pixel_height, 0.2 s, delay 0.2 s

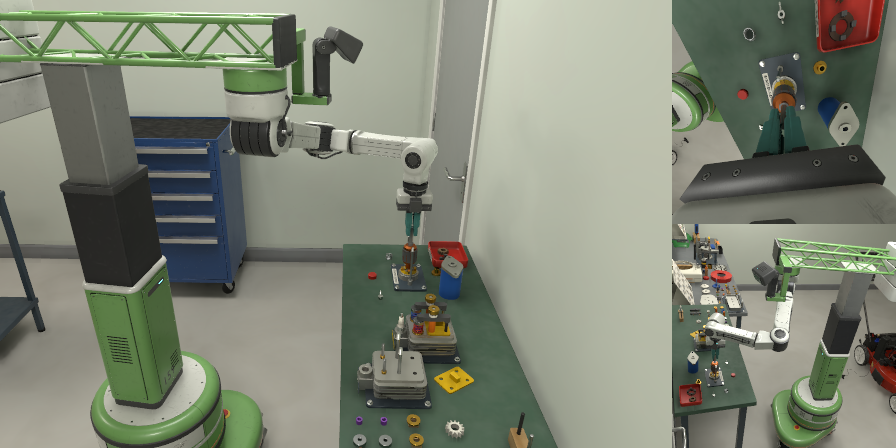R 222 643 1282, 0 100 0, 100 0 -3, 9. Base. Camera 807, 0 44 90, 100 0 0

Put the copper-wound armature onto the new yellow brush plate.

R411233152500500500491
